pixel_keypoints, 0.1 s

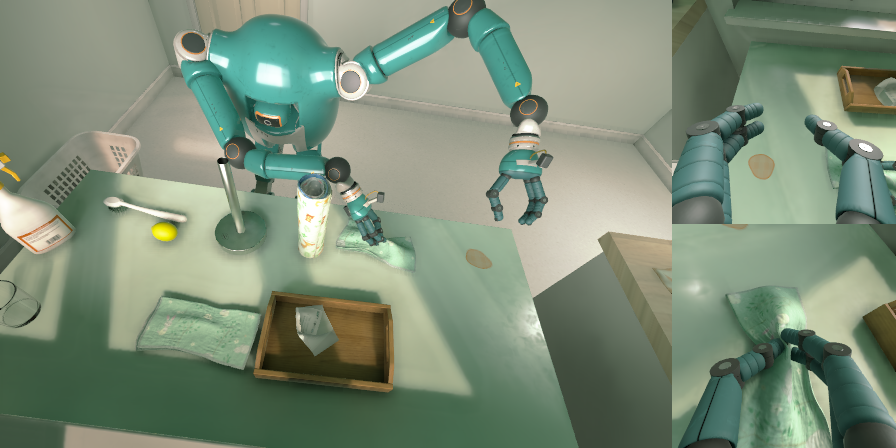R 128 42 889, 53 80 28, -33 50 -80, 0, tips 0 -8 143, 12 5 146, -12 12 143. L 403 -18 692, -12 99 5, -99 -12 -4, 45, tips 0 32 145, 12 -31 147, -12 -30 147. Camera 1511, 10 -60 -80

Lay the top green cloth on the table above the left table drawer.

R522474495t500518490i500482491m500491496 L682408500660484500689489500t500500500i500500500m500499500
